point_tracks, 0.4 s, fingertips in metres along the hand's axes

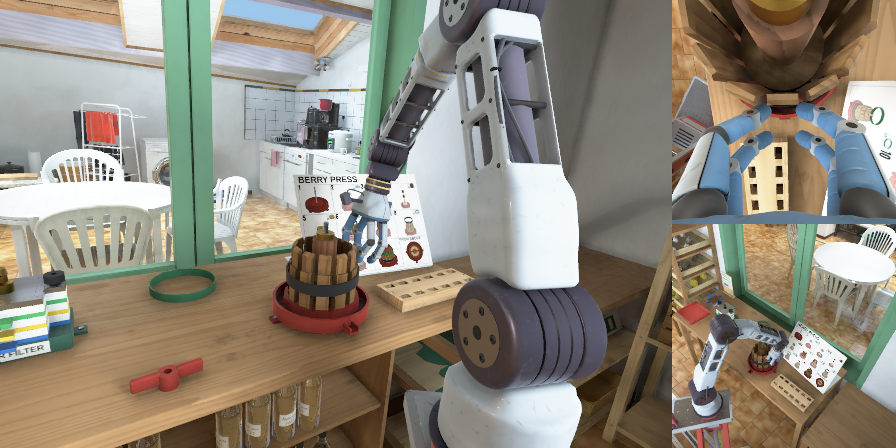R 55 70 899, -24 96 16, -54 -27 80, 27, tips 18 -22 147, 18 21 147, -18 22 147, -18 -21 147. Camera 437, 7 -96 -28
0: (371.7, 203.6, 0.880)
1: (364.4, 256.1, 0.881)
2: (352.7, 249.5, 0.918)
3 thumb: (0.018, -0.022, 0.147)
4 index: (0.018, 0.021, 0.147)
5 middle: (-0.018, 0.022, 0.147)
6 ring: (-0.018, -0.021, 0.147)

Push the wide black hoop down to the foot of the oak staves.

0: (370.2, 216.3, 0.888)
1: (363.1, 268.4, 0.888)
2: (351.5, 261.3, 0.926)
5 middle: (-0.018, 0.021, 0.147)
